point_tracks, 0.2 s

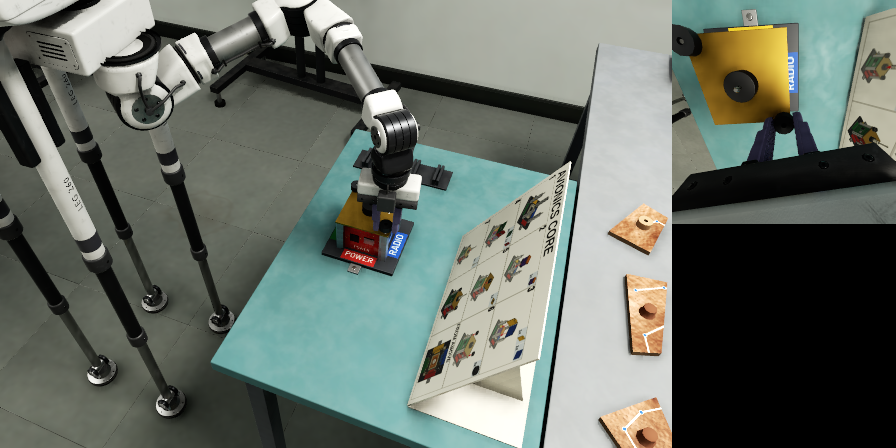R 98 1 1053, 0 69 72, 98 15 -15, 26. Base. Camera 884, -1 -69 -73
0: (389.0, 177.8, 0.967)
1: (373.5, 222.0, 1.057)
2: (396.4, 225.4, 1.050)
base: (0.000, 0.000, 0.000)

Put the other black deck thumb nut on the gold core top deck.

0: (388.9, 179.5, 0.970)
1: (379.7, 224.3, 1.058)
2: (389.9, 225.8, 1.055)
